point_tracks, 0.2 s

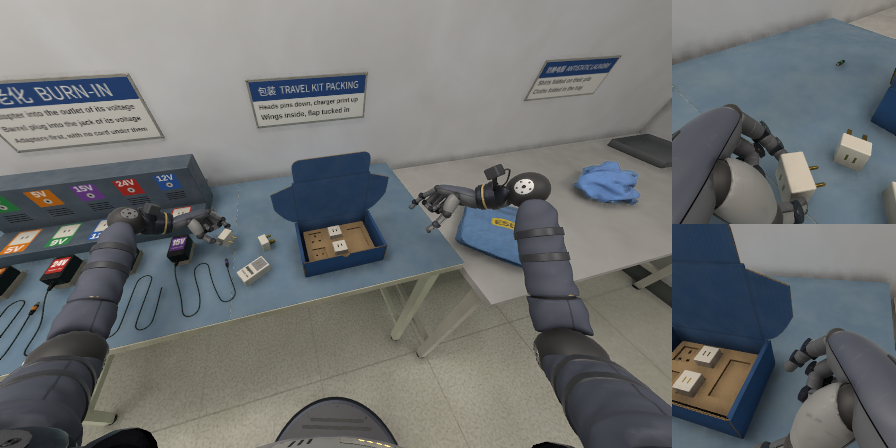R 231 -22 605, -64 64 41, -26 -69 67, 50, tips 15 2 125, 15 92 126, 7 43 74, -10 41 66, -21 39 60. L -350 35 695, 66 62 42, -26 72 -64, 21, tips 15 -22 124, 16 -71 125, 6 -44 63, -10 -41 57, -21 -41 52. Head 1 46. Camera 587, 0 -70 -72
0: (459.5, 183.0, 0.555)
1: (427.7, 224.0, 0.581)
2: (414.1, 206.6, 0.628)
3: (0.015, 0.002, 0.125)
4: (0.015, 0.092, 0.126)
5: (0.007, 0.043, 0.074)
6: (-0.010, 0.041, 0.066)
7: (-0.021, 0.039, 0.060)
10: (186.1, 209.3, 0.644)
11: (218.5, 239.4, 0.682)
12: (226.2, 229.5, 0.708)
13: (0.015, -0.022, 0.124)
14: (0.016, -0.071, 0.125)
15: (0.006, -0.044, 0.063)
16: (-0.010, -0.041, 0.057)
17: (-0.021, -0.041, 0.052)
head: (0.025, 0.801)

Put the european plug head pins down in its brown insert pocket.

0: (459.6, 183.1, 0.555)
1: (427.8, 224.0, 0.581)
2: (414.3, 206.7, 0.628)
4: (0.015, 0.092, 0.125)
7: (-0.021, 0.039, 0.059)
10: (189.0, 203.0, 0.613)
11: (222.9, 233.4, 0.668)
12: (228.1, 226.6, 0.682)
13: (0.016, -0.038, 0.120)
14: (0.018, -0.054, 0.121)
15: (0.006, -0.045, 0.063)
16: (-0.011, -0.042, 0.056)
17: (-0.021, -0.041, 0.051)
